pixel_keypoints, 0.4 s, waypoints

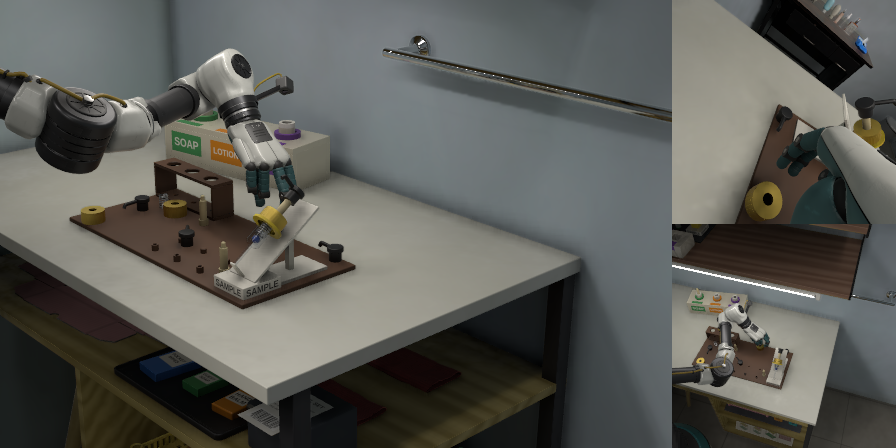R -103 -31 1809, 1 94 35, 58 28 -76, 57, tips 15 11 124, 23 83 125, 6 84 125, -10 41 66, -21 40 59. Base. Camera 1469, 0 -94 -35

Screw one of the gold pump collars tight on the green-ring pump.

R435375499424472498449490500t500500500i500500500m500500500r500500500l500500500 B500500500
